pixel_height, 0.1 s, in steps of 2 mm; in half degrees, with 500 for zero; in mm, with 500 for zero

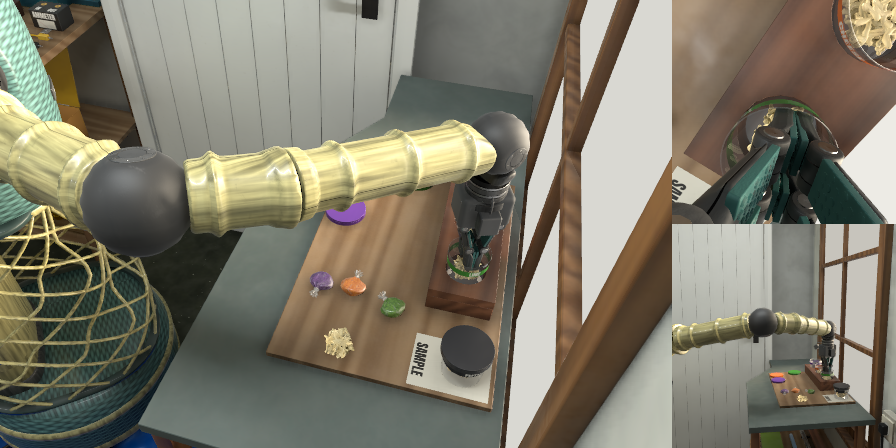R 227 735 653, 0 100 0, 100 0 8, 0. Camera 1631, 0 71 70, 100 -1 0

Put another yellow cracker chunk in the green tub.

R467253448500454500501
